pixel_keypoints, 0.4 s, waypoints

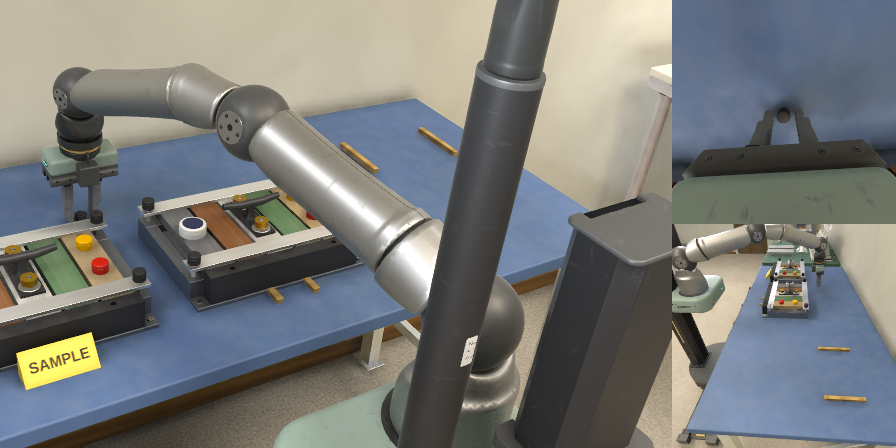R -429 -22 1464, -15 81 57, 83 -21 52, 31. Base. Camera 1592, 11 -85 -52

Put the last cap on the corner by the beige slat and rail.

R245392502238486506255481498 B500500500
